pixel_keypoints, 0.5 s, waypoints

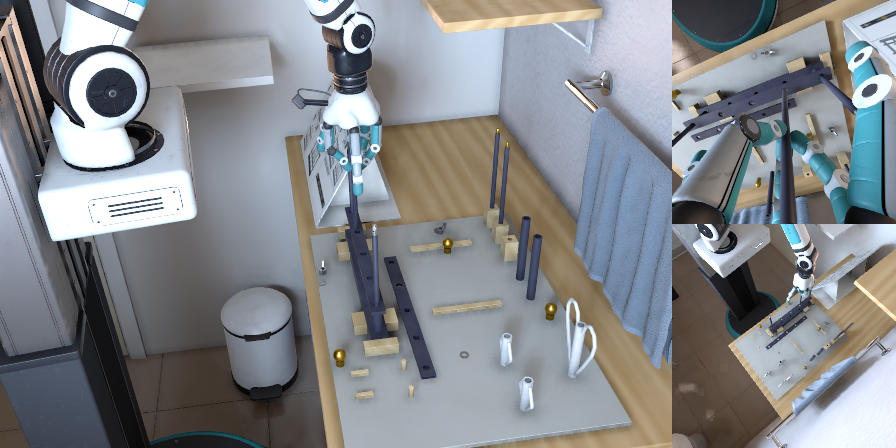R 33 -113 1338, 5 83 55, 93 -24 28, 5, tips 0 -10 146, 89 -29 145, 7 10 146, -5 8 146, -89 -29 145. Camera 1635, -6 -83 -55

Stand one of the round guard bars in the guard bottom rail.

R514328505511418506521415505t501508495i500500500m494493495r506494496l500500500
